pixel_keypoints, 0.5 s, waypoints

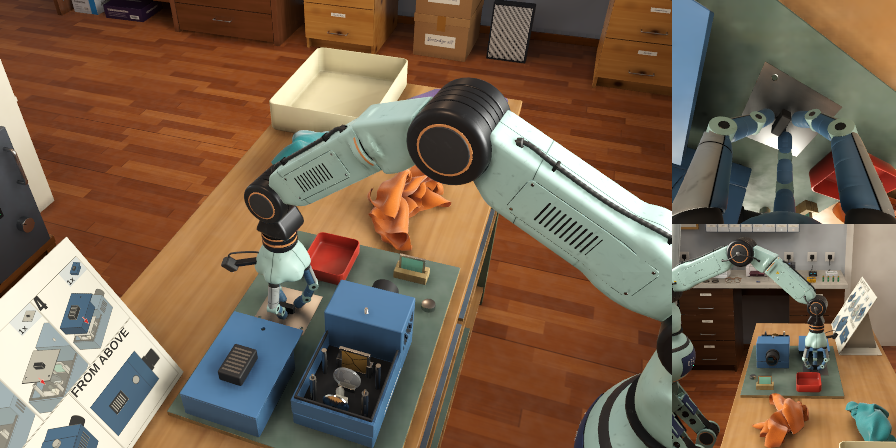R -89 145 1160, 3 77 64, 35 -60 72, 23, tips 0 -21 147, 15 10 146, -16 11 145. Base. Camera 1679, -2 -77 -64

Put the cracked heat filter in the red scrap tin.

R443509468443600468454573472t500499500i503501500m497500501 B500500500
